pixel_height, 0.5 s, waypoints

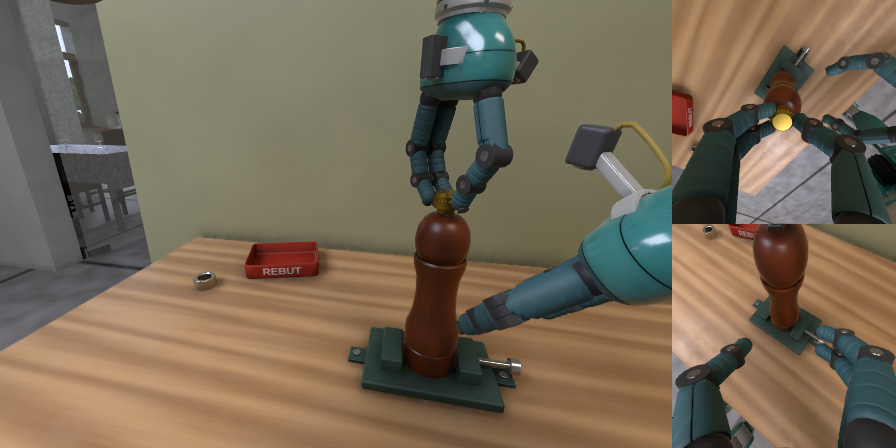R 148 152 222, -28 75 60, 90 0 43, 71, tips 0 -45 146, 12 43 147, -12 43 147. L 112 71 302, -1 100 -1, 36 -1 -93, 16, tips 0 17 145, 12 -16 146, -12 -16 147. Base. Head 20 19. Camera 293, 0 33 94, 100 0 0

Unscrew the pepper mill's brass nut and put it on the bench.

R512306142500500500501t500500500i500500500m500500500 L448188224501378500486t500476488i500519492m500520492 B500500500
